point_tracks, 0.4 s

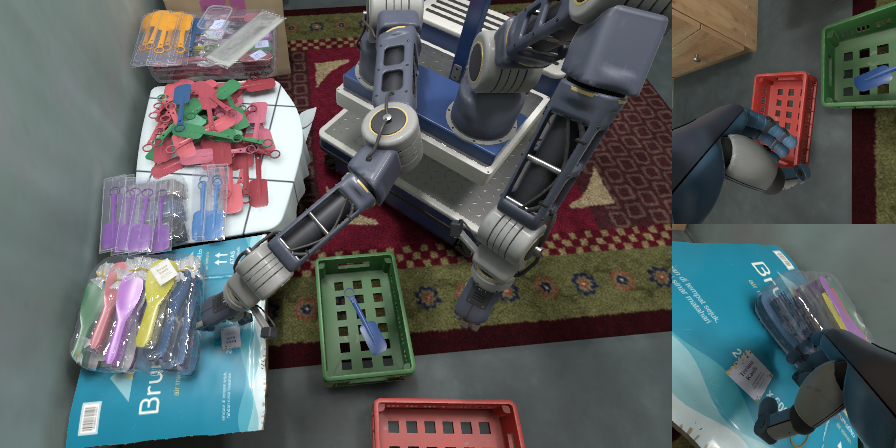R -218 206 790, 0 53 85, -98 17 -10, 29, tips 12 11 91, 13 68 91, 5 37 62, -8 34 55. L 253 152 739, 32 28 91, 50 -86 9, 20, tips 13 -23 104, 18 -55 105, 3 -56 105, -11 -56 103. Camera 1065, -1 -53 -85
0: (210.5, 304.1, 0.688)
1: (239.1, 322.7, 0.792)
2: (214.3, 327.5, 0.787)
3: (0.012, 0.011, 0.091)
4: (0.013, 0.068, 0.091)
5: (0.005, 0.037, 0.062)
6: (-0.008, 0.034, 0.055)
10: (468.6, 297.0, 0.631)
11: (474.2, 294.5, 0.741)
12: (464.2, 313.3, 0.738)
13: (0.013, -0.023, 0.104)
14: (0.018, -0.055, 0.105)
15: (0.003, -0.056, 0.105)
16: (-0.011, -0.056, 0.103)

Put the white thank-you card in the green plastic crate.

0: (210.4, 303.9, 0.688)
1: (238.9, 322.7, 0.792)
2: (214.3, 327.4, 0.787)
4: (0.013, 0.068, 0.092)
10: (529.1, 286.2, 0.596)
11: (513.0, 291.1, 0.711)
12: (508.7, 312.2, 0.699)
13: (0.013, -0.022, 0.105)
14: (0.017, -0.055, 0.105)
15: (0.003, -0.055, 0.106)
